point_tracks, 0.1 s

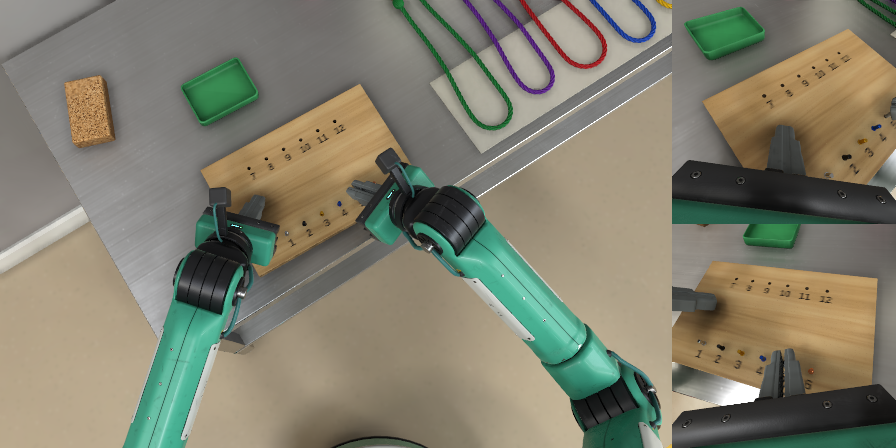R 34 -52 997, -54 -23 81, 60 -78 17, 3. L -124 -31 1006, 19 -51 84, 97 25 -7, 0. Camera 1003, -1 -22 -97
0: (405.1, 205.8, 0.900)
1: (352.3, 195.3, 0.995)
2: (361.2, 183.7, 0.999)
10: (230.8, 244.4, 0.905)
11: (262.2, 204.9, 1.005)
12: (250.0, 201.7, 1.007)

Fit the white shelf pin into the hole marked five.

0: (404.6, 206.2, 0.906)
1: (352.9, 195.1, 1.002)
2: (360.6, 185.1, 1.005)
10: (232.4, 244.4, 0.917)
11: (263.2, 206.7, 1.018)
12: (251.2, 203.6, 1.020)
